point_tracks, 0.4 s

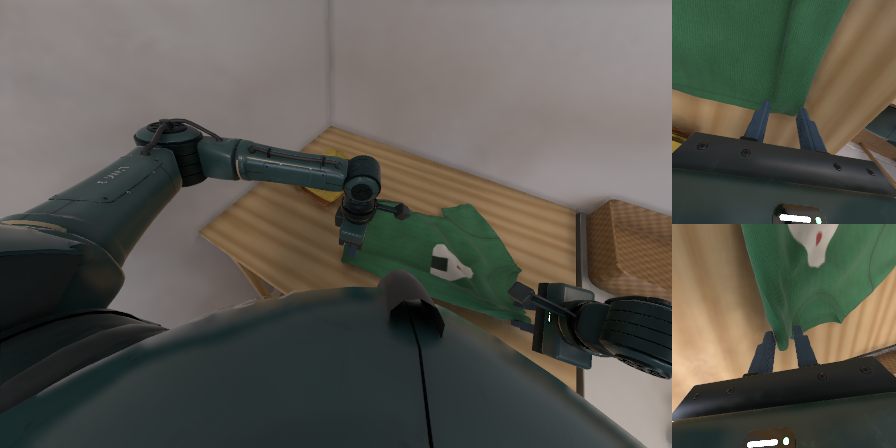R 363 179 439, 12 28 95, 31 -92 23, 26. L 45 52 544, 0 62 79, -32 75 -58, 37. Base. Head 14 53. Camera 1277, 0 -61 -79
0: (575.0, 323.4, 0.325)
1: (518.7, 326.3, 0.434)
2: (521.5, 302.3, 0.444)
10: (357.4, 212.1, 0.450)
11: (350.4, 254.1, 0.528)
12: (356.7, 235.3, 0.561)
base: (0.000, 0.000, 0.000)
head: (0.248, 0.919)

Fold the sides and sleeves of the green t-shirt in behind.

0: (578.6, 293.8, 0.319)
1: (521.4, 315.2, 0.418)
2: (521.3, 290.8, 0.436)
10: (354.1, 210.9, 0.450)
11: (347.5, 253.1, 0.528)
12: (354.1, 234.3, 0.561)
